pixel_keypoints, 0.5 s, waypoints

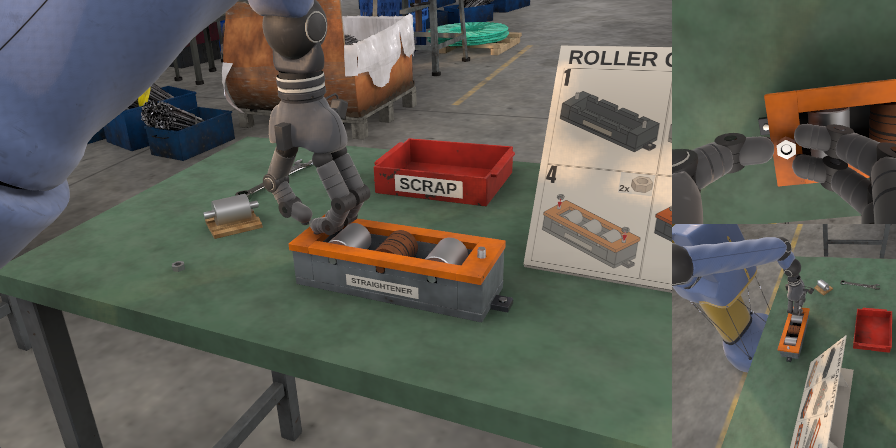R -27 0 918, 8 90 42, 78 21 -60, 17, tips 0 -20 158, 15 18 160, -15 19 160. Base. Camera 1306, -8 -90 -42

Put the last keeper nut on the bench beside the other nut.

R472374502482491507479507495t500500500i500500500m500500500 B500500500
